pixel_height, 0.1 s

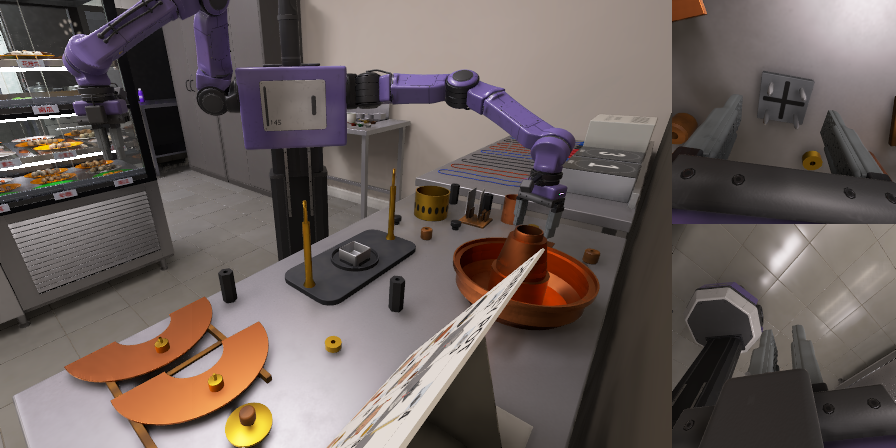R -541 183 833, 0 100 -1, -98 0 -21, 18. L 517 396 833, 0 100 0, -42 0 91, 80. Base. Camera 455, -1 41 91, 100 2 0

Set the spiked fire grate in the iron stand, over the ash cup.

R113153272 L530234033500500500499 B500500500
